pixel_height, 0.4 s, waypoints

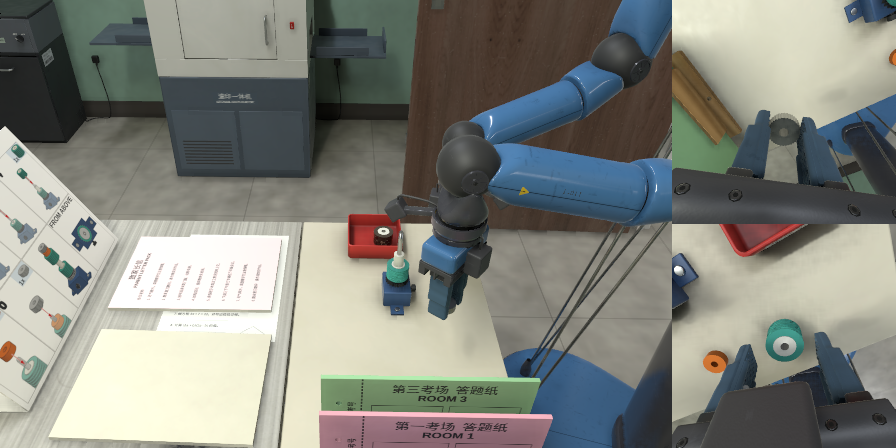R 223 698 873, -1 100 0, 29 0 96, 60. L 159 574 586, 0 100 0, 64 0 77, 29. Base. Camera 746, 0 60 80, 100 0 0

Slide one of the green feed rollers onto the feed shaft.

R445254019 L445300172500500500471 B500500500
